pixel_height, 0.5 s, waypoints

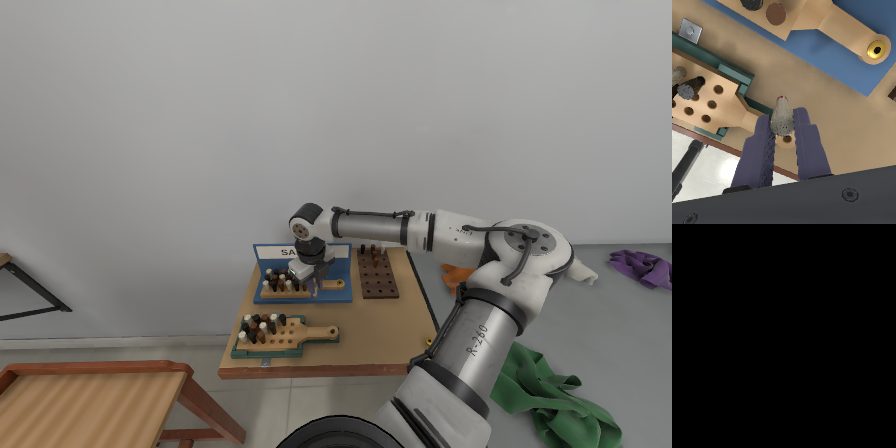R -57 510 390, 1 100 1, 73 -1 69, 17. Base. Camera 648, 0 60 80, 100 0 0

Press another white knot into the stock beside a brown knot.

R264320136500495500483
